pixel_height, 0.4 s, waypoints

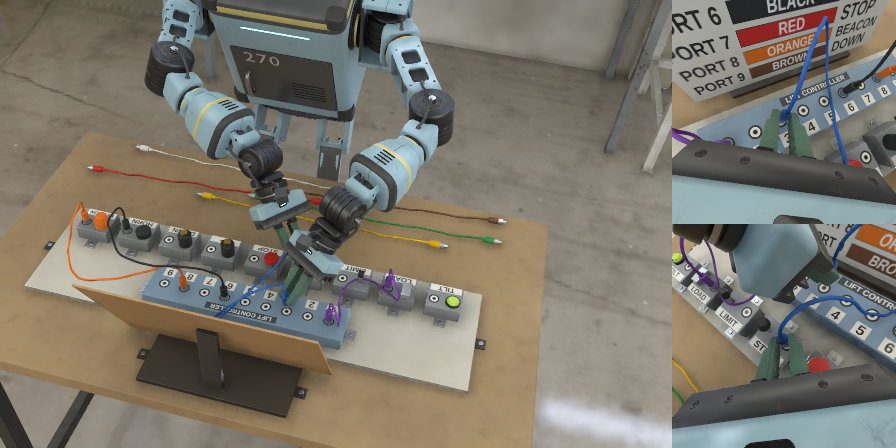R -37 1145 1058, 37 77 -52, -82 0 -57, 13. L -46 1144 939, -48 77 -41, -65 0 76, 13. Base. Camera 1234, 3 71 71, 100 -4 0

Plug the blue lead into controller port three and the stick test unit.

R295254079501500500487 L288299078499500499487 B501500500
